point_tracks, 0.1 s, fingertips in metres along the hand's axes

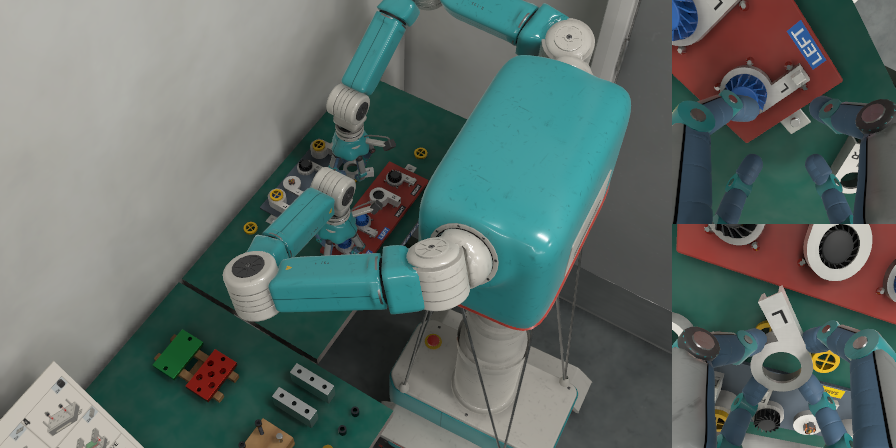R 37 -126 1952, 5 56 83, -87 43 -24, 34, tips 0 -25 122, 25 0 122, 0 23 121, -24 0 122. L 7 50 1851, 6 55 83, 90 33 -29, 51, tips 0 32 123, 32 0 123, 0 -32 123, -32 0 123. Base. Camera 2415, -6 -56 -83
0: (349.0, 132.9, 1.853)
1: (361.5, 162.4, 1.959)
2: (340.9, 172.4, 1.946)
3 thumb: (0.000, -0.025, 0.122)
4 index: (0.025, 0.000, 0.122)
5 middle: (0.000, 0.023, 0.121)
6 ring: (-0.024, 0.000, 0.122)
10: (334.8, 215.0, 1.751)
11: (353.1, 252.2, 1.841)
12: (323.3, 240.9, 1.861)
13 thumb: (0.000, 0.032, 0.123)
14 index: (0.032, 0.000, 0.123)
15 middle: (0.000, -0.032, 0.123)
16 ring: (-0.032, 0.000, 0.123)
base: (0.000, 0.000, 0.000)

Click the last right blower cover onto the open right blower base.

0: (353.8, 153.9, 1.820)
1: (364.8, 186.8, 1.919)
2: (347.4, 189.3, 1.918)
3 thumb: (0.000, -0.006, 0.113)
4 index: (-0.004, 0.000, 0.106)
5 middle: (0.000, -0.003, 0.107)
6 ring: (0.004, 0.000, 0.106)
10: (320.0, 236.8, 1.724)
11: (339.9, 272.0, 1.816)
12: (308.1, 264.0, 1.831)
13 thumb: (0.000, 0.032, 0.124)
